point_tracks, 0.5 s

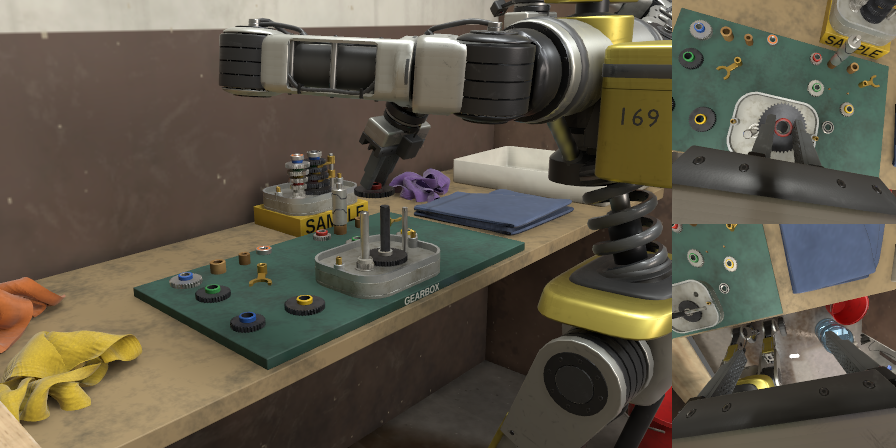R 365 -276 1212, 3 96 28, 72 -22 66, 110. L 66 -77 1097, -33 74 59, 71 -22 66, 24. Base. Camera 1228, -3 -96 -28
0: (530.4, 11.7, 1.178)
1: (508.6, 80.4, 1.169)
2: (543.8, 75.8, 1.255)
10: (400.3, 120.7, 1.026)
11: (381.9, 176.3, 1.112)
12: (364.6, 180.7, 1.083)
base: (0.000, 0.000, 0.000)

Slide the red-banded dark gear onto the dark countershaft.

0: (530.3, 11.9, 1.179)
1: (508.6, 80.6, 1.169)
2: (543.8, 76.0, 1.256)
10: (411.4, 127.5, 1.016)
11: (387.4, 184.6, 1.093)
12: (379.7, 186.7, 1.080)
